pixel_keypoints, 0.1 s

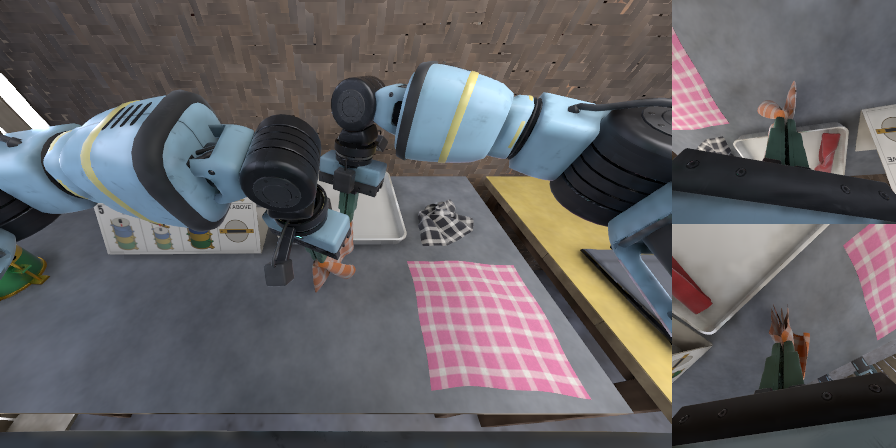R 22 -18 465, -7 79 61, 90 32 -31, 3. L -30 53 395, 10 53 84, -89 -32 31, 2. Base. Head 0 46. Camera 1305, 0 -70 -72

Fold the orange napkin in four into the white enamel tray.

R522399483510481487516485488 L459473506475532501482539501
